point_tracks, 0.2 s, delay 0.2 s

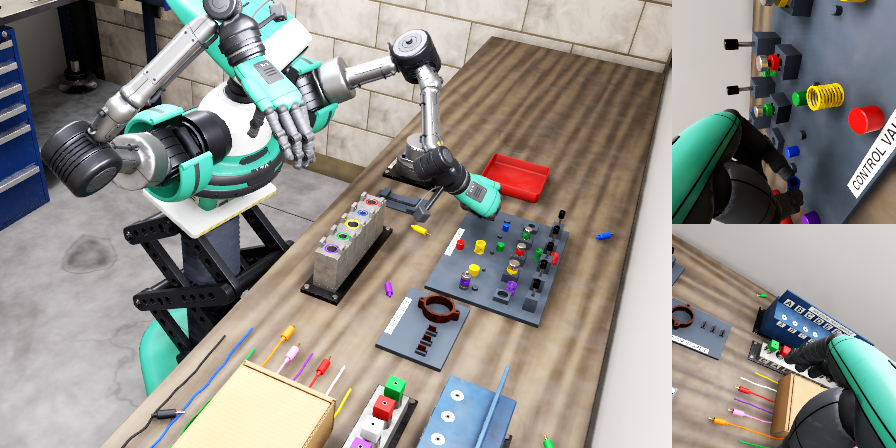R -88 -127 1051, -7 82 57, 78 40 -48, 96, tips 15 -12 123, 21 106 124, 4 106 125, -13 107 122, -28 104 102. L 323 -23 1482, 23 22 95, -86 -40 30, 2, tips 16 -34 124, 16 -58 125, 7 -44 66, -10 -42 58, -21 -41 53. Base. Camera 1744, 7 -82 -57
0: (280.9, 70.4, 0.983)
1: (252.5, 130.2, 1.079)
2: (307.2, 155.6, 1.024)
3: (0.015, -0.012, 0.123)
4: (0.021, 0.106, 0.124)
5: (0.004, 0.106, 0.125)
6: (-0.013, 0.107, 0.122)
7: (-0.028, 0.104, 0.102)
10: (479.0, 199.0, 1.368)
11: (475.9, 210.7, 1.485)
12: (484.9, 214.5, 1.478)
13: (0.016, -0.034, 0.124)
14: (0.016, -0.058, 0.125)
15: (0.007, -0.044, 0.066)
16: (-0.010, -0.042, 0.058)
17: (-0.021, -0.041, 0.053)
base: (0.000, 0.000, 0.000)

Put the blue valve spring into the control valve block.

0: (281.0, 70.6, 0.983)
1: (252.6, 130.4, 1.079)
2: (307.3, 155.7, 1.024)
10: (464.9, 181.1, 1.348)
11: (458.2, 204.3, 1.460)
12: (465.7, 209.7, 1.452)
13: (0.016, -0.041, 0.122)
14: (0.017, -0.051, 0.123)
16: (-0.010, -0.042, 0.059)
